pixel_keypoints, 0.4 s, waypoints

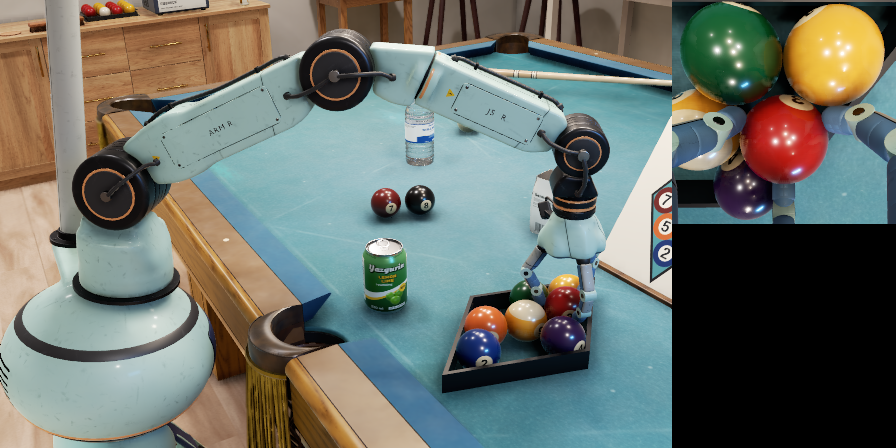R 353 117 1133, 7 90 42, 94 8 -32, 59, tips 0 -38 146, 33 19 146, -32 18 147. Base. Camera 664, -6 -90 -42

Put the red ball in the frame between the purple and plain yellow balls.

R732469491693572494762582489t500489500i509506500m490506500
